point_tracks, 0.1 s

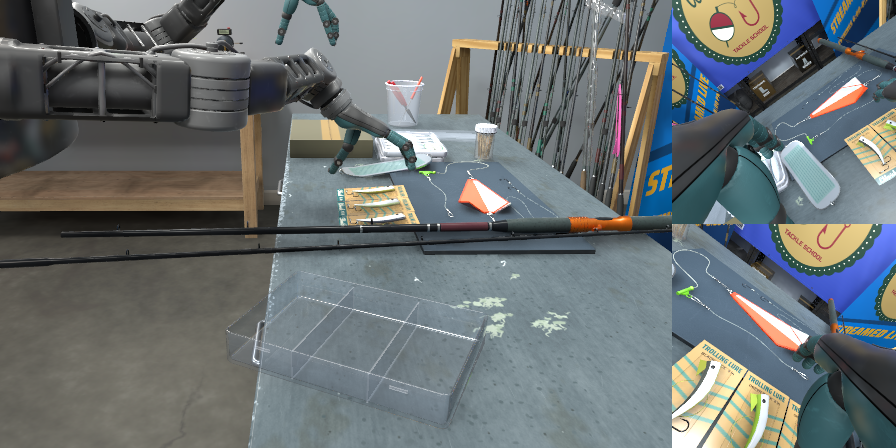R 70 -106 1156, 7 93 36, 100 -7 0, 96, tips 15 -30 113, 21 122 113, 4 124 114, -13 124 110. L -65 -404 1280, -1 93 37, -100 0 -5, 96, tips 15 12 123, 21 -106 124, 4 -106 125, -13 -107 122. Base. Camera 410, 1 -93 -37
0: (367.7, 108.7, 1.113)
1: (341.4, 171.6, 1.156)
2: (399.8, 167.3, 1.156)
3: (0.015, -0.030, 0.113)
4: (0.021, 0.122, 0.113)
5: (0.004, 0.124, 0.114)
6: (-0.013, 0.124, 0.110)
10: (305.0, -20.7, 1.236)
11: (278.7, 38.3, 1.278)
12: (331.6, 38.9, 1.283)
13: (0.015, 0.012, 0.123)
14: (0.021, -0.106, 0.124)
15: (0.004, -0.106, 0.125)
16: (-0.013, -0.107, 0.122)
base: (0.000, 0.000, 0.000)

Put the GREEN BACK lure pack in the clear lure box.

0: (365.8, 125.1, 1.132)
1: (340.4, 186.4, 1.176)
2: (397.8, 181.8, 1.176)
3: (0.015, -0.030, 0.112)
4: (0.021, 0.123, 0.113)
6: (-0.013, 0.123, 0.111)
10: (305.0, -20.6, 1.236)
11: (278.7, 38.4, 1.277)
12: (331.7, 39.0, 1.283)
